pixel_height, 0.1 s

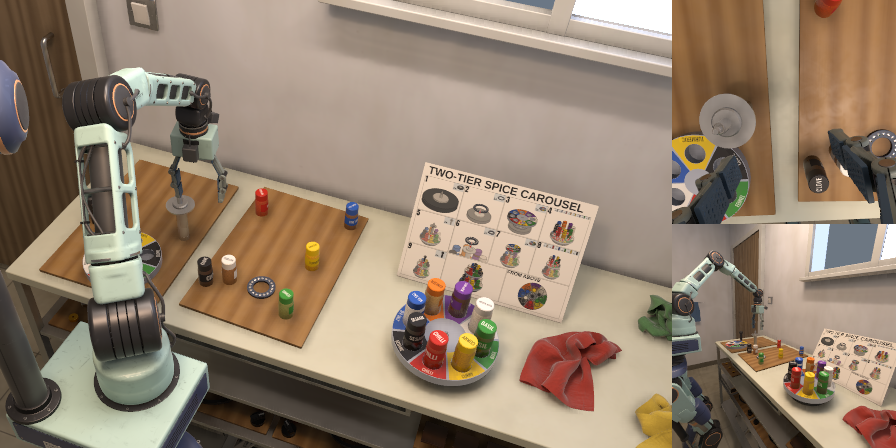R -257 1096 1260, 0 100 -1, 99 0 -11, 90. Base. Camera 1302, 4 68 73, 100 -6 0

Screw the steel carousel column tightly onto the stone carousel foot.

R183185197501487501500 B500500500
